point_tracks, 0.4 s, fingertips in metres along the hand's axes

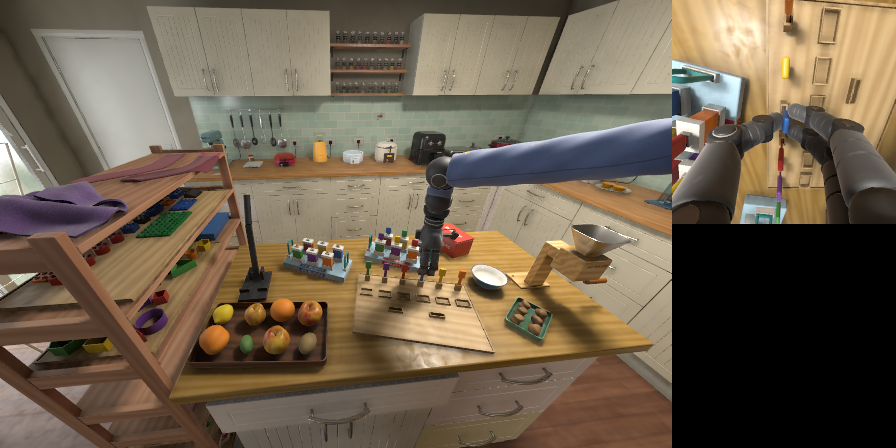R 320 159 814, 2 89 46, -17 46 -87, 3, tips 0 -12 177, 15 14 178, -15 14 178. Base. Head -5 30. Camera 640, 0 -87 -50
0: (429.1, 238.6, 0.759)
1: (422.7, 264.9, 0.824)
2: (423.7, 268.9, 0.804)
3 thumb: (0.000, -0.012, 0.177)
4 index: (0.015, 0.014, 0.178)
5 middle: (-0.015, 0.014, 0.178)
base: (0.000, 0.000, 0.000)
head: (-0.090, 0.515)

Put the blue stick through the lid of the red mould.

0: (429.1, 222.2, 0.732)
1: (422.5, 250.9, 0.796)
2: (423.5, 254.2, 0.779)
3 thumb: (0.000, -0.003, 0.172)
4 index: (0.015, 0.007, 0.175)
5 middle: (-0.015, 0.006, 0.175)
head: (-0.088, 0.515)
